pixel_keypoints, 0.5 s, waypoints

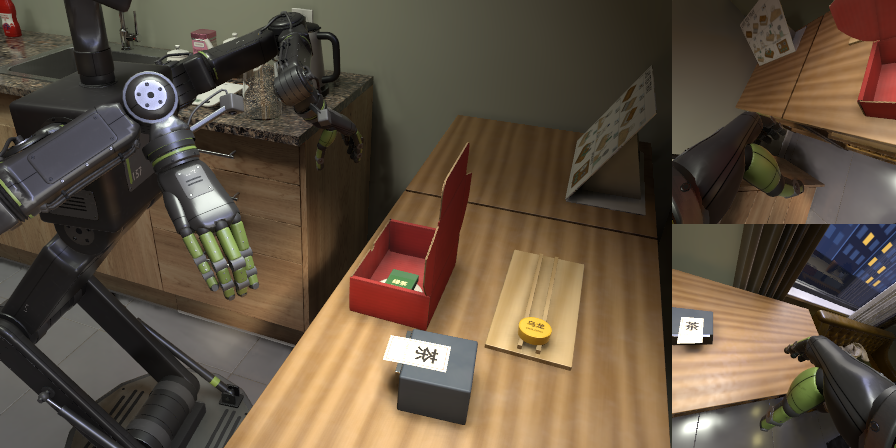R -143 49 797, 8 83 56, 58 42 -70, 96, tips 15 -12 123, 21 106 124, 4 106 125, -13 107 122, -28 104 102. L 5 -144 1376, -4 79 61, -88 26 -40, 75, tips 15 -2 125, 21 -92 126, 4 -92 126, -13 -93 122, -28 -94 108. Base. Camera 755, 1 -86 -51

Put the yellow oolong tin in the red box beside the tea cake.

R373436500 L504333500484411501518398499t500500500i500501500m500501500r500500500l500500500 B504423674
